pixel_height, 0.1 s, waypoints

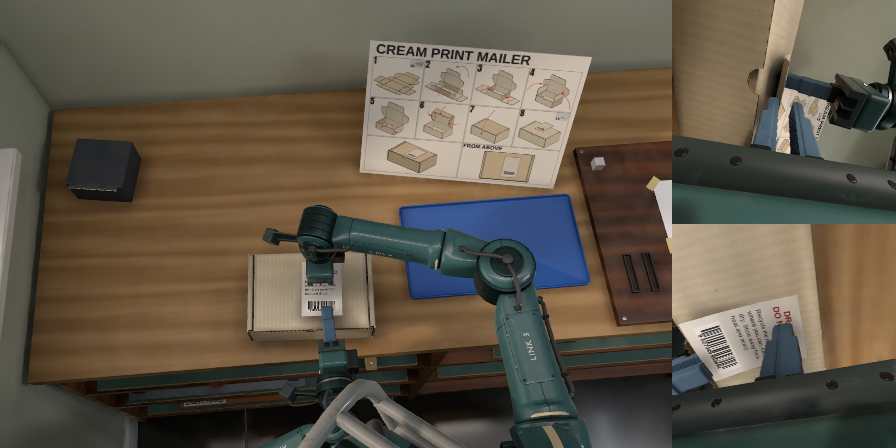R -30 1206 414, 0 100 0, -4 0 100, 0. L -15 1196 321, -11 19 98, -1 -98 19, 13. Base. Camera 1298, 0 92 39, 100 0 0

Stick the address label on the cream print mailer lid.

R319269091500500500501 L317317103499500500500 B500500500
